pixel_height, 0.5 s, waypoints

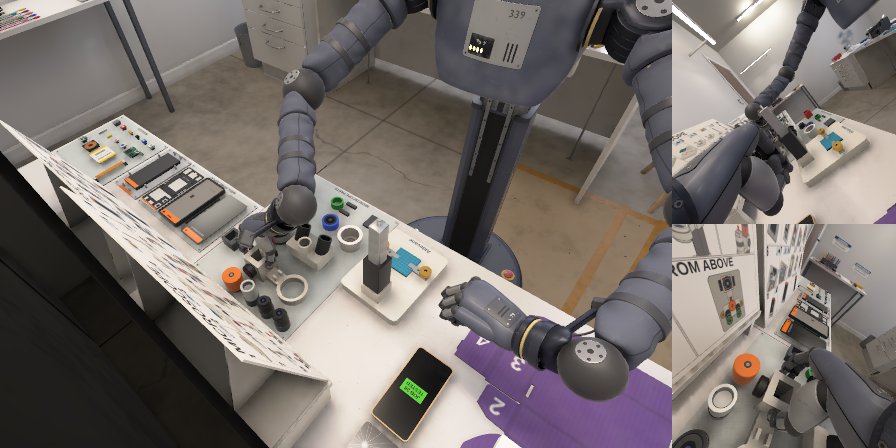R -208 704 525, -11 99 -13, -77 0 64, 45, tips 15 16 124, 24 76 125, 6 76 125, -10 40 64, -21 39 58. L 168 607 336, -33 87 38, 57 50 -65, 0, tips 21 -44 80, 18 -47 124, 6 -44 74, -10 -40 66, -22 -39 60. Base. Camera 754, -4 75 66, 100 5 0

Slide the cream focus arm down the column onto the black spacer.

R253233131500478501484t501522496i499488498m500489498r500500494l501501495 L454306147t501499501i500499501m500500500r500500500l500500501
